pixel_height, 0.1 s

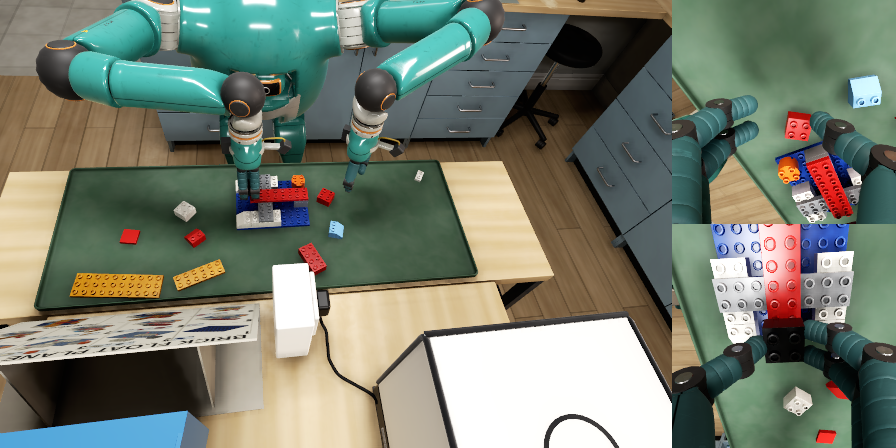R -99 695 538, -1 100 0, 15 0 -99, 25, tips 0 -21 144, 12 21 146, -12 21 146. L 123 687 574, -1 100 0, -33 0 -94, 41, tips 0 30 145, 12 -29 146, -12 -28 146. Base. Camera 778, 10 83 54, 99 -12 0

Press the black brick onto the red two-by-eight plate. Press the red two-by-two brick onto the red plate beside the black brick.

R256183081500500500485t500531485i500475489m500474488 L359175092499508499500t500500500i500500500m500500500 B500500500
